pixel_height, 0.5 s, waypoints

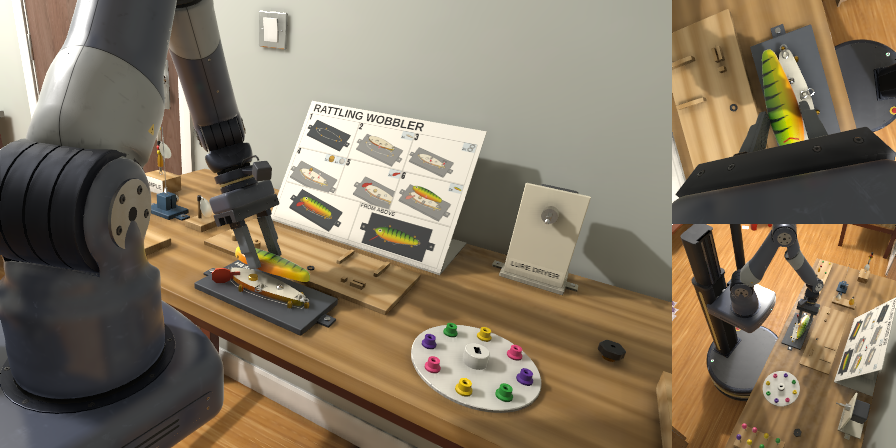R -91 360 698, 38 89 -23, -51 0 -86, 45. Base. Camera 421, 3 38 92, 100 -9 0

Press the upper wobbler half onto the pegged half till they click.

R259269046500500501491 B500500500
